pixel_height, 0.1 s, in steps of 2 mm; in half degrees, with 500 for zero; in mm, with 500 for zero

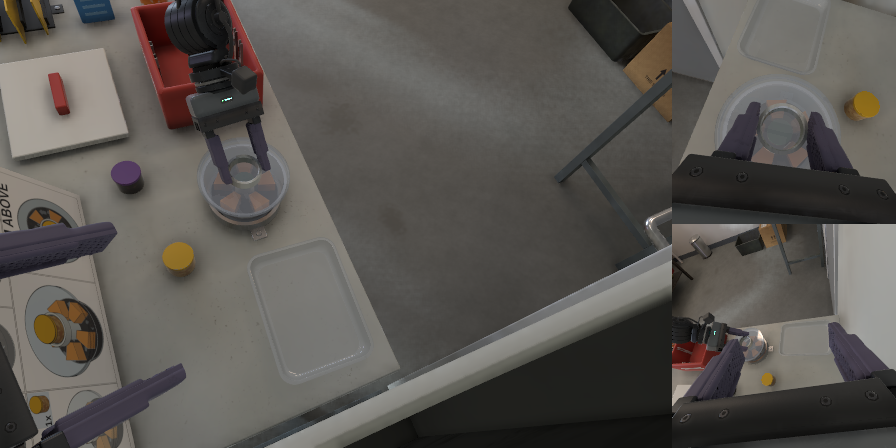R -90 304 82, 65 55 52, 53 17 -83, 94. L -46 600 391, 33 72 -61, -88 0 -48, 52. Camera 1497, 14 88 45, 99 -16 0

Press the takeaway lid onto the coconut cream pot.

R122309596 L244171443500500500492
